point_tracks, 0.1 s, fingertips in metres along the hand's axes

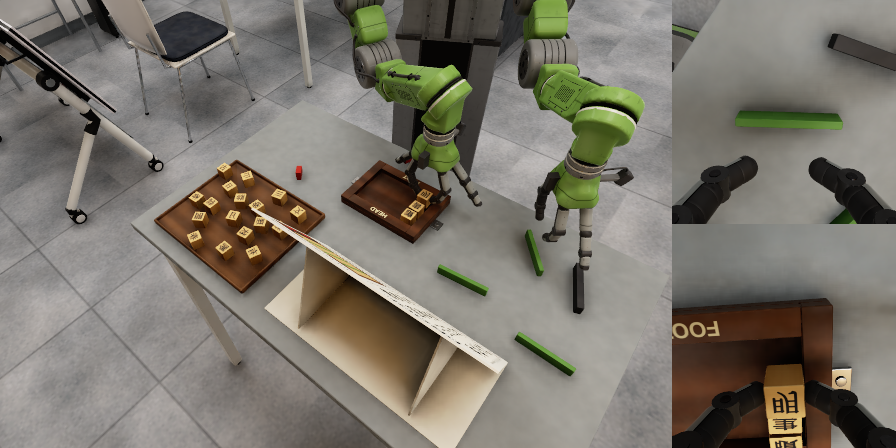R 211 -77 991, 7 63 78, 73 50 -47, 126, tips 18 -104 128, 18 104 128, -18 19 147, -18 -19 147. L 418 1 856, 6 63 77, -2 77 -63, 126, tips 18 104 128, 18 -104 128, -18 -25 147, -18 25 147. Base. Camera 782, -6 -63 -77
0: (435.5, 147.4, 0.898)
1: (403.5, 173.7, 1.026)
2: (458.0, 204.2, 0.957)
3 thumb: (0.018, -0.104, 0.128)
4 index: (0.018, 0.104, 0.128)
5 middle: (-0.018, 0.019, 0.147)
6 ring: (-0.018, -0.019, 0.147)
10: (574.9, 179.2, 0.764)
11: (564.5, 254.7, 0.810)
12: (542.6, 195.6, 0.903)
13 thumb: (0.018, 0.104, 0.128)
14 index: (0.018, -0.104, 0.128)
15 middle: (-0.018, -0.025, 0.147)
16 ring: (-0.018, 0.025, 0.147)
base: (0.000, 0.000, 0.000)

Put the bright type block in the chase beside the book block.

0: (434.6, 152.1, 0.908)
1: (403.0, 177.6, 1.035)
2: (456.9, 208.1, 0.967)
5 middle: (-0.018, 0.011, 0.144)
6 ring: (-0.018, -0.011, 0.144)
10: (574.8, 179.0, 0.764)
11: (564.5, 254.5, 0.810)
12: (542.5, 195.5, 0.903)
14 index: (0.018, -0.103, 0.128)
